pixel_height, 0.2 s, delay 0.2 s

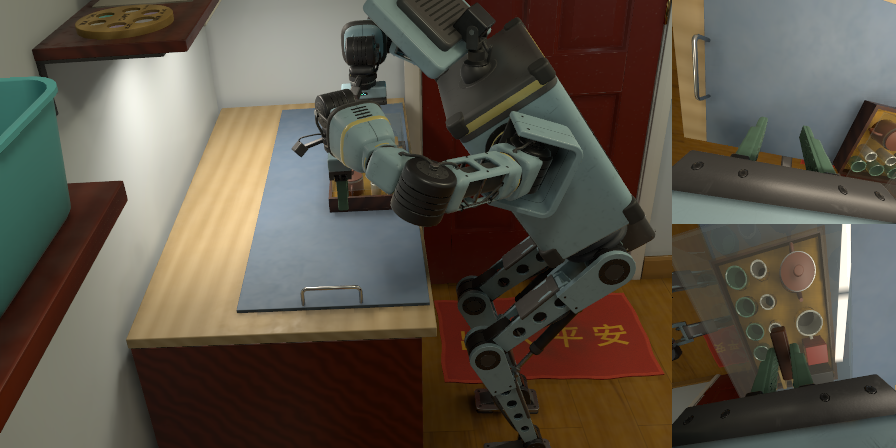R 24 772 1741, 2 100 -1, -100 2 3, 18. L -39 774 1393, 0 100 0, 2 0 100, 46. Base. Camera 931, -4 52 86, 100 7 0

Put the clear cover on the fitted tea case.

R366132150499500499482 L343197156 B500500500
